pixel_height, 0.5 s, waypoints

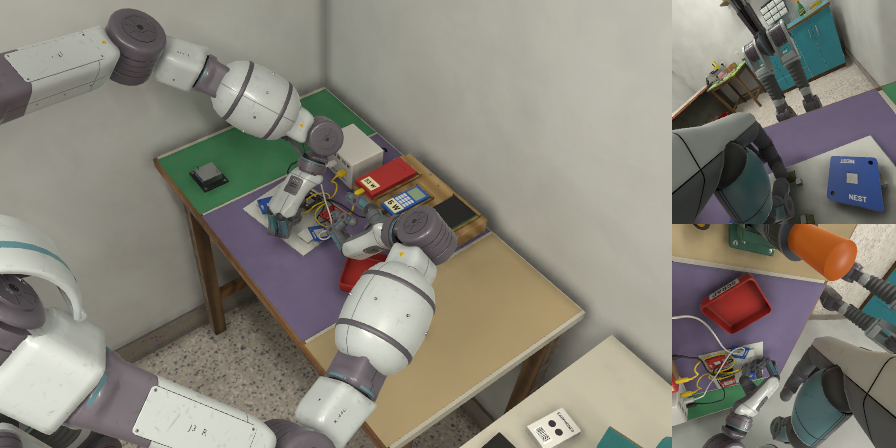R 27 1023 985, -39 6 92, -59 75 -30, 12, tips 21 35 153, 23 81 155, 9 54 93. L -107 1229 1104, -3 100 -4, 53 5 85, 0, tips 24 -47 132, 28 -64 134, 9 -55 81. Base. Camera 1234, 1 74 68, 100 -1 0

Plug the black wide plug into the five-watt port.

R344207212500500500501t500500500i500500500m500500500 L287205057507517494501t500497499i500502499m500500500 B500500500
